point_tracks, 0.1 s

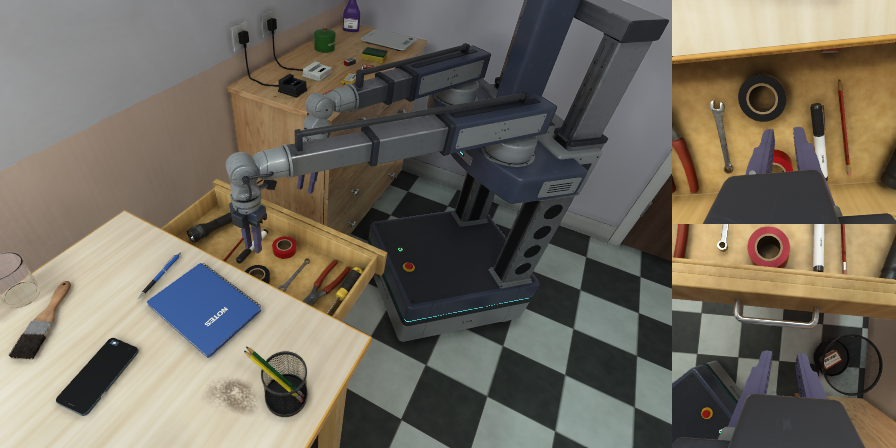R -90 -110 1234, -19 88 44, -87 -36 34, 26. L -212 56 1070, -3 73 68, -87 -36 34, 20. Camera 1523, 4 -73 -69
0: (311.4, 147.1, 1.181)
1: (311.2, 188.5, 1.226)
2: (298.2, 183.3, 1.242)
10: (247.1, 209.6, 0.988)
11: (246.0, 241.8, 1.077)
12: (258.6, 247.7, 1.063)

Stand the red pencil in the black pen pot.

0: (311.4, 147.1, 1.181)
1: (311.2, 188.4, 1.226)
2: (298.2, 183.3, 1.242)
10: (227.7, 204.3, 0.998)
11: (227.9, 236.9, 1.086)
12: (240.7, 242.1, 1.074)
